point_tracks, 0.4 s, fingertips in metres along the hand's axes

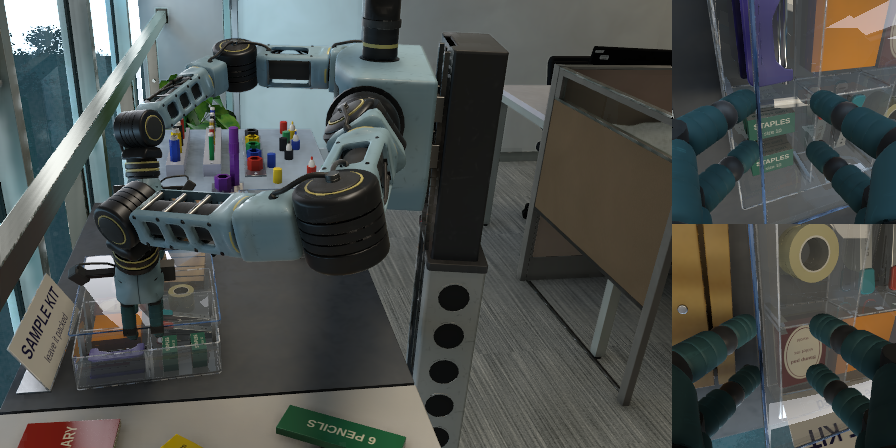R -340 50 1167, 5 99 11, 23 9 -97, 30, tips 19 -23 131, 19 23 131, -19 23 131, -19 -23 130. L -289 143 976, -12 70 70, -20 -71 68, 30, tips 19 23 131, 19 -23 131, -19 -23 131, -19 23 131. Base. Camera 1451, 4 -91 -42
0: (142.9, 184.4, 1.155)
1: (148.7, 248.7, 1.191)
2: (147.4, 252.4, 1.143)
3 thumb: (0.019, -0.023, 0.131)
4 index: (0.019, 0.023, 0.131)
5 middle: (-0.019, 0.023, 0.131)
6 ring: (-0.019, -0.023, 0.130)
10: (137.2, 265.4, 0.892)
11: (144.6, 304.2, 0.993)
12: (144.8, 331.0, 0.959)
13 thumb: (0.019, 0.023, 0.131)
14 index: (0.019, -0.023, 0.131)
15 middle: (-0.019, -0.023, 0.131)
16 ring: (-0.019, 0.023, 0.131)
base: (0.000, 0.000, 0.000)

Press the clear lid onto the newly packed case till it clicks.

0: (143.0, 194.7, 1.140)
1: (148.3, 259.7, 1.175)
2: (147.1, 263.5, 1.129)
3 thumb: (0.019, -0.019, 0.131)
6 ring: (-0.019, -0.019, 0.130)
10: (137.8, 278.7, 0.879)
11: (145.5, 320.7, 0.975)
12: (145.7, 339.9, 0.952)
14 index: (0.019, -0.019, 0.131)
15 middle: (-0.019, -0.017, 0.129)
